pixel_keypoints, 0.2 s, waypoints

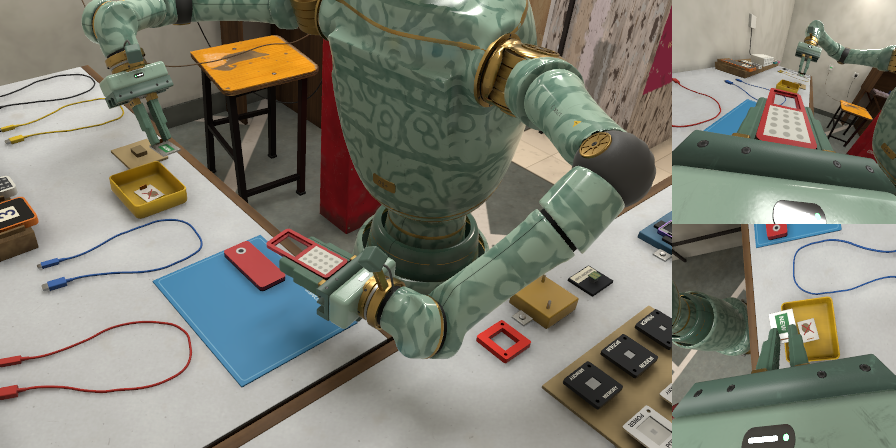R -315 -157 1213, 37 92 14, -73 38 -57, 13. L -47 45 947, -78 -40 49, 63 -47 62, 48. Base. Camera 717, 3 -80 -60

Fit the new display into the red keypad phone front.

R306279465341373464327381466 L534604500479532497452562503 B500500500
